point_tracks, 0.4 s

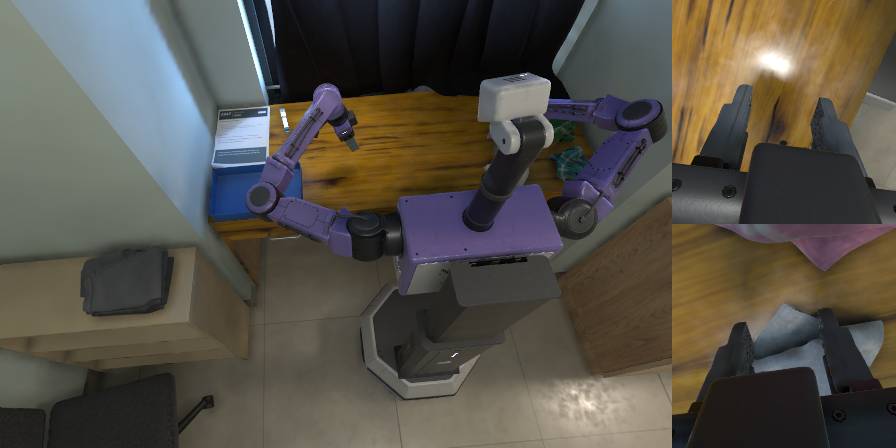R 618 -271 1407, 5 47 88, 100 0 -5, 54. L 53 -274 1264, 37 36 86, 25 85 -47, 50. Base. Camera 1179, -4 -47 -88
0: (516.8, 125.8, 1.301)
1: (494.2, 148.6, 1.409)
2: (515.0, 148.5, 1.405)
10: (337.7, 117.6, 1.161)
11: (354.0, 147.5, 1.248)
12: (348.2, 131.5, 1.280)
base: (0.000, 0.000, 0.000)

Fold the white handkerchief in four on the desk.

0: (514.7, 130.9, 1.317)
1: (492.5, 153.1, 1.424)
2: (513.1, 153.0, 1.421)
10: (337.7, 117.6, 1.162)
11: (354.0, 147.5, 1.248)
12: (348.2, 131.5, 1.281)
